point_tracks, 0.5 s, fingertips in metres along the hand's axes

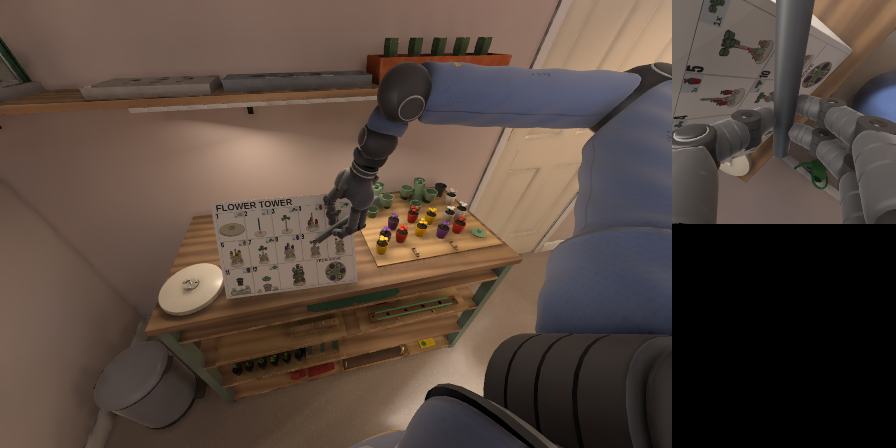R 4 1 647, -30 64 70, 63 69 -36, 13, tips 0 -19 176, 15 18 177, -15 16 177. Base. Head -25 39. Camera 647, 0 -77 -63
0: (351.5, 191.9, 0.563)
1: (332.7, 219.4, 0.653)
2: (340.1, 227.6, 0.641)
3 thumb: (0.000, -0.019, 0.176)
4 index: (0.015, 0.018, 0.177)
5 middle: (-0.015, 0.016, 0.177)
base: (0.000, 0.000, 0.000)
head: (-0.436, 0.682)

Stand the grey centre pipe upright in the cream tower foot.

0: (308.2, 197.1, 0.534)
1: (292.7, 222.1, 0.626)
2: (298.5, 226.7, 0.626)
3 thumb: (0.000, 0.000, 0.168)
4 index: (0.015, 0.003, 0.171)
5 middle: (-0.015, 0.001, 0.172)
head: (-0.434, 0.682)
